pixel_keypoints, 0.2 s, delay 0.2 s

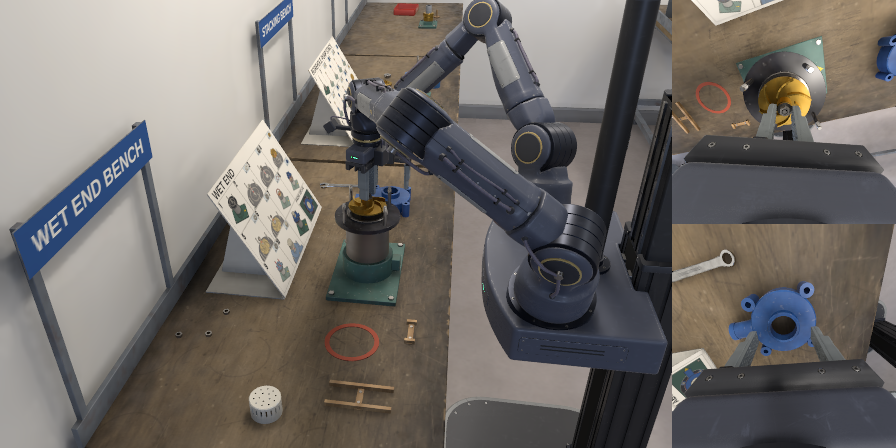R 153 -116 1736, 3 86 52, 96 12 -26, 76. L 71 -73 1393, 3 85 52, 51 -46 73, 21. Base. Camera 888, -3 -85 -52

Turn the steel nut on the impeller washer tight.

L530376499528444501534456498 B500500500
